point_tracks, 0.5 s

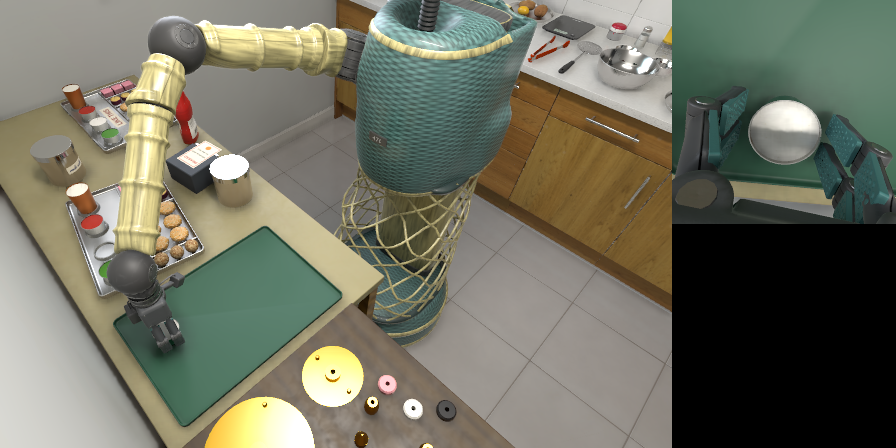R -399 247 972, -2 67 74, 57 62 -54, 75. Base. Camera 938, 2 -67 -74
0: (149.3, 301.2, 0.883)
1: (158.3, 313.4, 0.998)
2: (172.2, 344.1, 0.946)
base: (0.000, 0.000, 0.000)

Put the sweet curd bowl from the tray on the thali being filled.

0: (146.9, 296.9, 0.872)
1: (157.8, 313.0, 0.981)
2: (168.7, 337.0, 0.941)
